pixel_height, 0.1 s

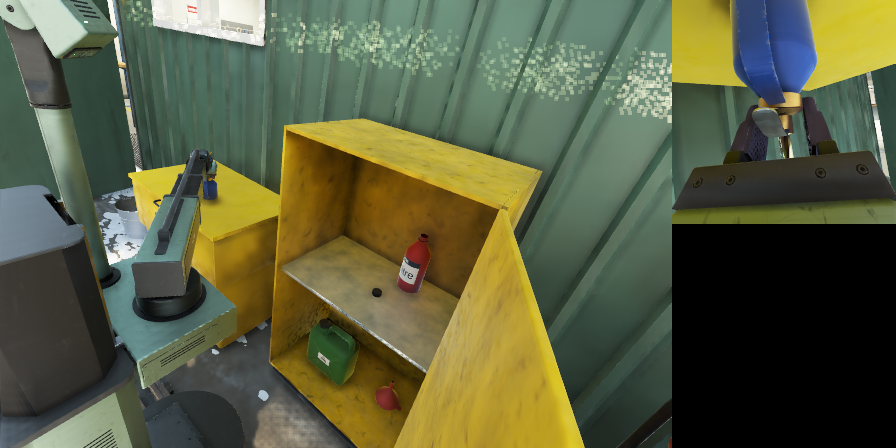R -531 601 1431, -11 68 72, -99 0 -15, 39. Base. Camera 809, 7 48 88, 99 -14 0

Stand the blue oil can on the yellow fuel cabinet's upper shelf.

R198177209500470500490
